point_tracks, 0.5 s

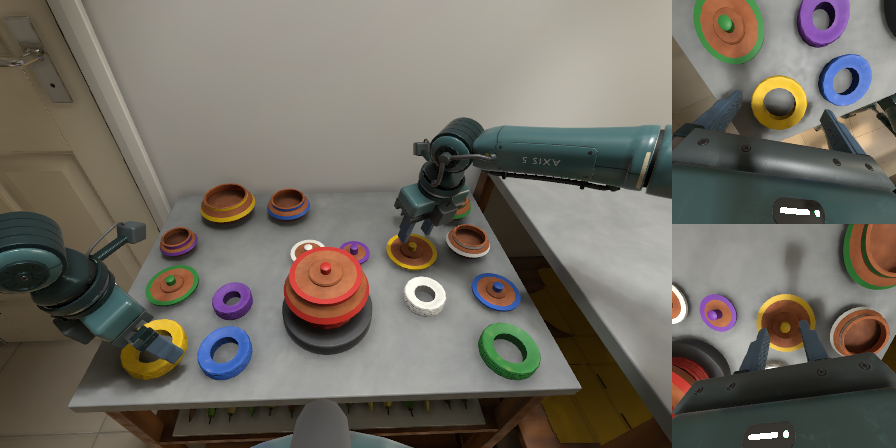R 152 14 628, -9 60 79, 91 -28 31, 42. L -272 154 475, 13 61 78, 82 38 -43, 110. Base. Camera 492, 0 -74 -67
0: (435.5, 187.5, 0.533)
1: (400.6, 235.3, 0.618)
2: (427.8, 226.0, 0.638)
10: (87.6, 292.7, 0.381)
11: (173.9, 354.7, 0.447)
12: (122.6, 307.8, 0.503)
base: (0.000, 0.000, 0.000)

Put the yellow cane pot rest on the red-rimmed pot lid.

0: (435.6, 187.5, 0.533)
1: (400.7, 235.3, 0.618)
2: (427.9, 226.0, 0.638)
10: (86.2, 298.1, 0.386)
11: (171.6, 358.9, 0.452)
12: (121.1, 311.7, 0.507)
